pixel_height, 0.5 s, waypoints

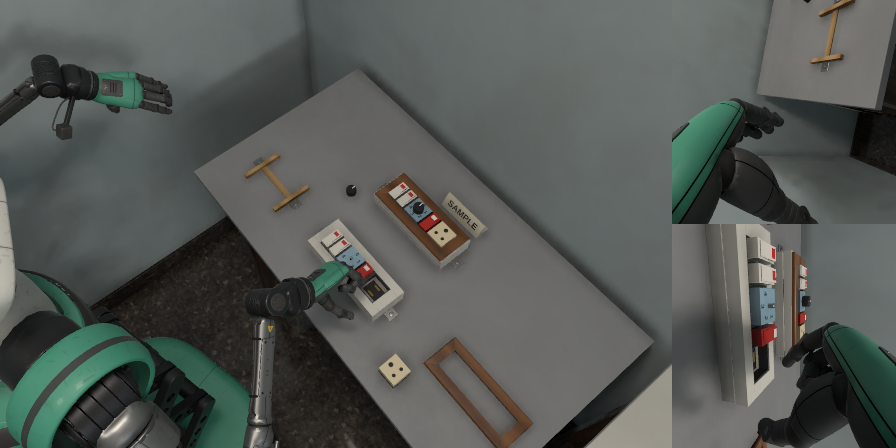R -13 1078 406, 65 74 -20, 32 -3 95, 39, tips 15 10 124, 15 84 126, 6 44 74, -10 40 66, -21 39 59. L -477 987 822, 1 91 42, -100 0 1, 96, tips 15 12 123, 21 -106 124, 4 -106 125, -13 -107 122, -28 -104 102. Base. Camera 1169, -4 88 47, 100 5 0

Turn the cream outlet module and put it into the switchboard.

R376337079498435496501t500500500i500500500m500500500r500500500l500500500 L141108181 B500500500
